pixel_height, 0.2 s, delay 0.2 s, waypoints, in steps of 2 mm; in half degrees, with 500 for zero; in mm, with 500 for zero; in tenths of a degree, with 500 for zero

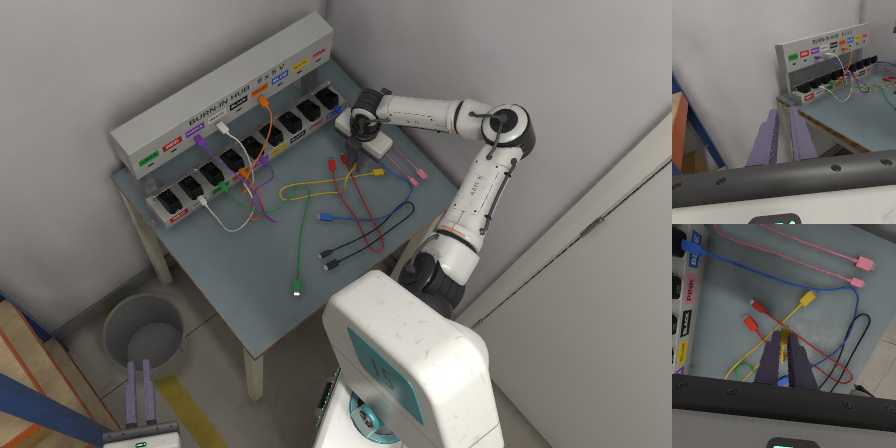R 196 1384 760, 3 100 3, 77 -1 -64, 12. L -241 1288 242, -18 17 97, 98 3 18, 16. Base. Camera 2254, 10 91 40, 99 -10 0

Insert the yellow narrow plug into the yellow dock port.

R341161435501462500488 L138368483499501501500 B500500500
